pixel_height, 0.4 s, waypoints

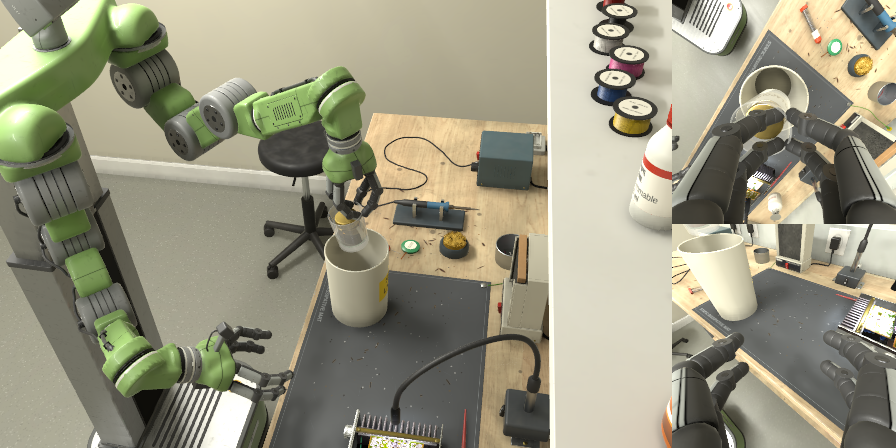R -173 989 758, 77 50 38, 44 1 -90, 83, tips 19 -49 147, 18 49 147, -18 49 147, -18 -49 147. L -10 842 1001, 10 99 3, 92 -10 38, 0, tips 19 9 145, 18 -8 146, -18 -7 146, -18 8 146. Camera 1119, -4 66 75, 100 6 0

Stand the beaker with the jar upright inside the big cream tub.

R271361130500500500501t500500500i500500500m500500500r500500500 L356219244501501499499t500478488i500535476m500534477r500465477
